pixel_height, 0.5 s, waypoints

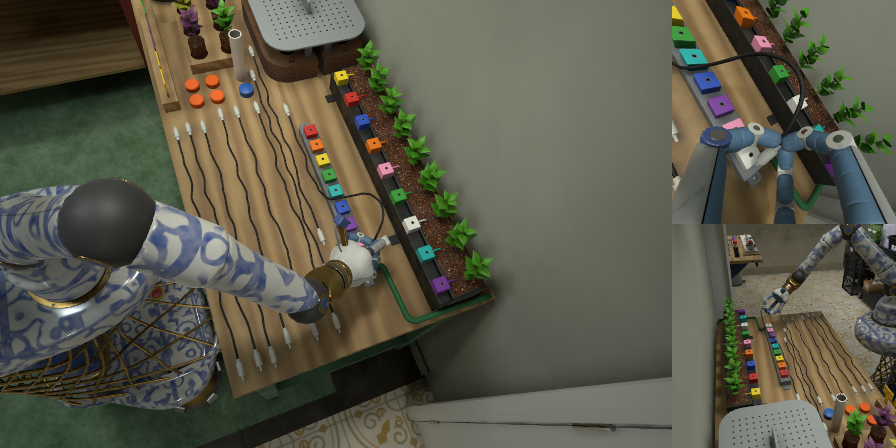R 160 806 330, 57 52 63, 79 -16 -59, 1, tips 0 -12 132, 3 4 132, -7 6 131. Base. Camera 929, 9 90 42, 100 -9 0

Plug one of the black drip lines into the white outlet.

R378239107524506499511t500517488i479486478m519487481 B500501500
